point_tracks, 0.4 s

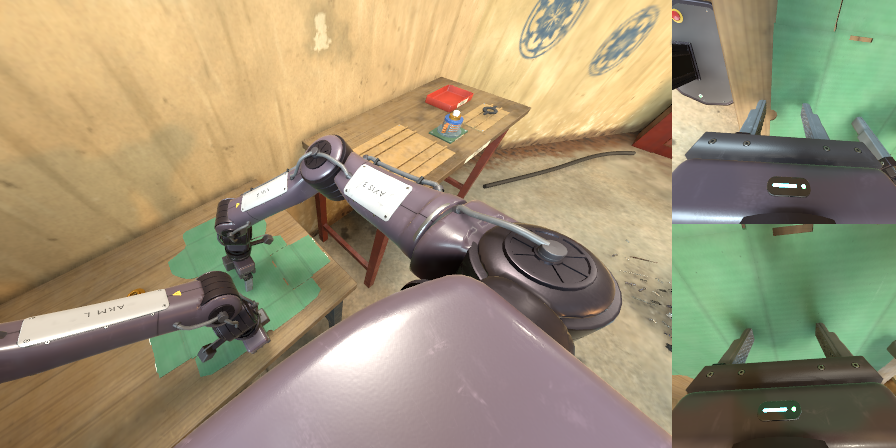R -306 170 733, -21 71 67, 61 63 -48, 90. L -215 297 621, -6 54 84, -61 -69 39, 50. Base. Head -38 53. Camera 704, 0 -60 -80
0: (238.4, 252.2, 0.653)
1: (234.8, 263.1, 0.760)
2: (248.6, 287.9, 0.707)
10: (245.9, 323.5, 0.520)
11: (251.7, 319.5, 0.635)
12: (263.7, 341.6, 0.607)
base: (0.000, 0.000, 0.000)
head: (-0.655, 0.921)

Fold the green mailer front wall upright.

0: (240.2, 255.2, 0.663)
1: (236.5, 265.7, 0.770)
2: (250.4, 290.3, 0.717)
10: (245.6, 321.4, 0.537)
11: (251.5, 317.9, 0.652)
12: (263.1, 339.3, 0.625)
